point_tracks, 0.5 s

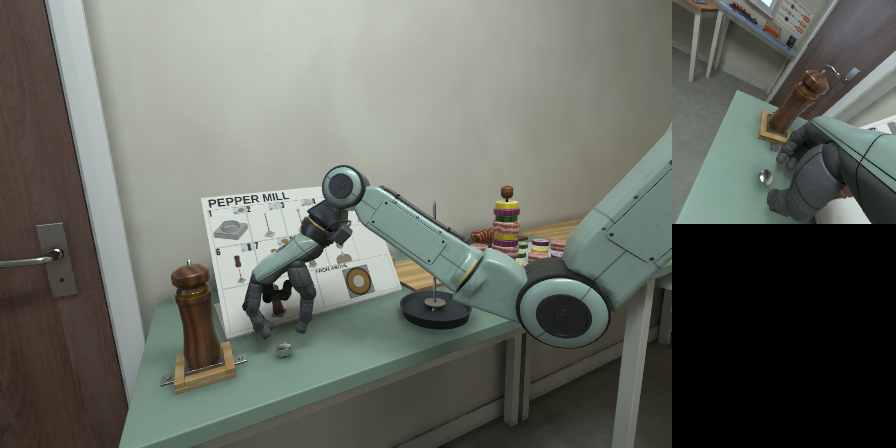R -92 176 571, 5 98 18, -100 5 2, 40, tips 20 26 148, 31 85 150, 8 86 150, -13 48 80. Base. Camera 325, -6 -98 -19
0: (276.5, 257.7, 0.550)
1: (299.4, 322.9, 0.571)
2: (265.3, 324.5, 0.572)
3: (0.020, 0.026, 0.148)
4: (0.031, 0.085, 0.150)
5: (0.008, 0.086, 0.150)
6: (-0.013, 0.048, 0.080)
base: (0.000, 0.000, 0.000)

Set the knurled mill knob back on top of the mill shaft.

0: (275.9, 264.0, 0.542)
1: (299.4, 329.6, 0.564)
2: (265.0, 331.3, 0.565)
5: (0.008, 0.086, 0.149)
